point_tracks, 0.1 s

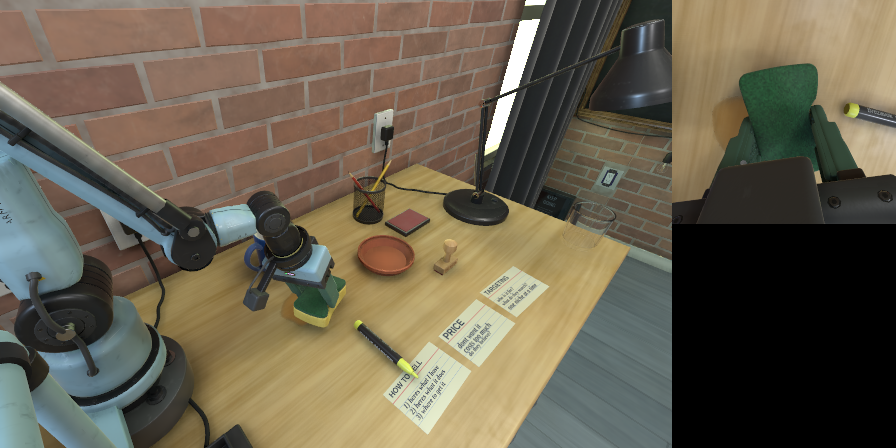R -32 126 581, 27 65 71, 90 8 -42, 48. Camera 1384, 0 -82 -58
0: (292.7, 254.3, 0.496)
1: (300.5, 290.5, 0.595)
2: (334.1, 297.1, 0.567)

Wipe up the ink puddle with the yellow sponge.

0: (290.6, 262.7, 0.509)
1: (299.0, 296.9, 0.607)
2: (330.7, 303.5, 0.580)
